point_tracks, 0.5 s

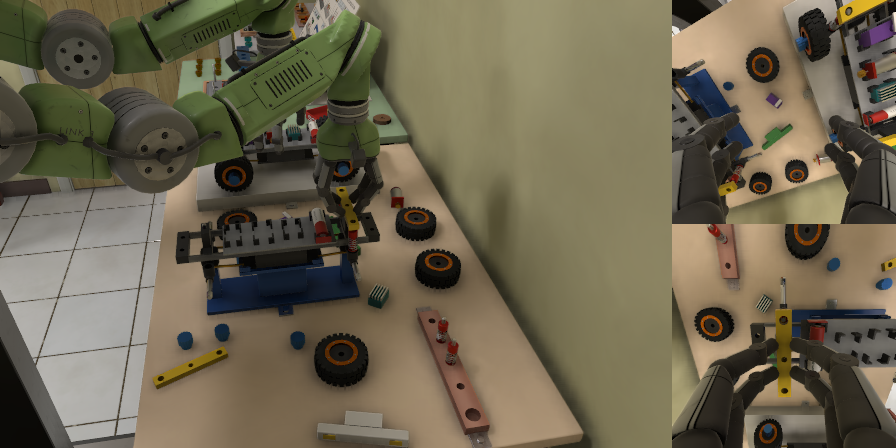R 18 -35 904, 0 82 58, -98 12 -15, 11, tips 19 -13 146, 18 14 147, -18 13 146, -18 -14 146. L -101 -171 1029, 1 81 58, 27 -56 78, 100, tips 18 58 147, 18 -58 147, -18 -58 147, -18 58 147. Base. Camera 670, 0 -81 -58
0: (346.8, 134.0, 0.835)
1: (355.7, 200.4, 0.907)
2: (336.9, 202.5, 0.902)
3: (0.019, -0.013, 0.146)
4: (0.018, 0.014, 0.147)
5: (-0.018, 0.013, 0.146)
6: (-0.018, -0.014, 0.146)
10: (275.4, 66.2, 0.960)
11: (290.6, 116.5, 1.077)
12: (268.0, 144.7, 0.982)
13: (0.018, 0.058, 0.147)
14: (0.018, -0.058, 0.147)
15: (-0.018, -0.058, 0.147)
16: (-0.018, 0.058, 0.147)
base: (0.000, 0.000, 0.000)

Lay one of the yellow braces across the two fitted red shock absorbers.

0: (347.0, 136.9, 0.837)
1: (352.5, 203.3, 0.908)
2: (340.4, 204.6, 0.905)
3: (0.019, -0.012, 0.145)
4: (0.018, 0.012, 0.146)
5: (-0.018, 0.011, 0.145)
6: (-0.018, -0.012, 0.145)
10: (275.4, 66.2, 0.960)
11: (290.6, 116.5, 1.077)
12: (268.0, 144.7, 0.983)
